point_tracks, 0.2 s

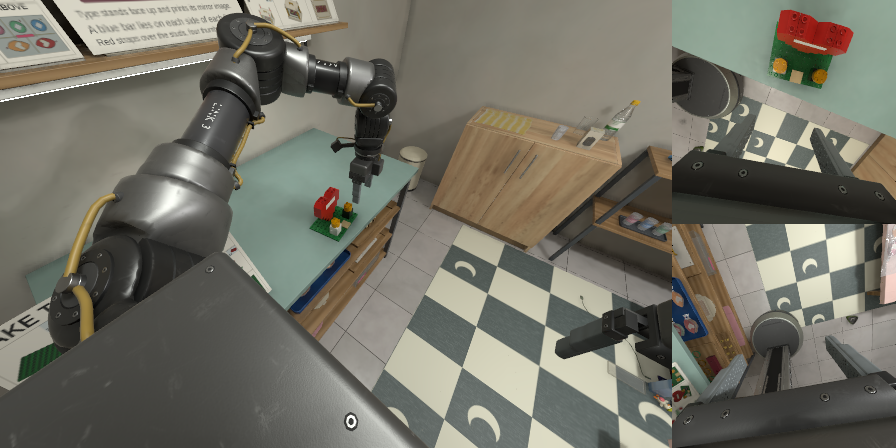R 323 177 242, -1 67 74, 77 48 -43, 110. L 80 -100 676, -1 67 74, 48 -64 60, 77. Base. Head 40 47. Camera 644, 1 -67 -74
0: (808.3, 362.7, 0.153)
1: (561.7, 343.7, 0.270)
2: (724.8, 440.2, 0.214)
10: (365.9, 154.0, 0.587)
11: (367.7, 181.4, 0.705)
12: (354.5, 199.2, 0.647)
base: (0.000, 0.000, 0.000)
head: (0.698, 0.819)

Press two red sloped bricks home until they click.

0: (807.2, 363.0, 0.154)
1: (561.3, 343.9, 0.270)
2: (724.1, 440.4, 0.214)
10: (372.2, 155.2, 0.577)
11: (373.0, 182.9, 0.694)
12: (360.1, 201.1, 0.636)
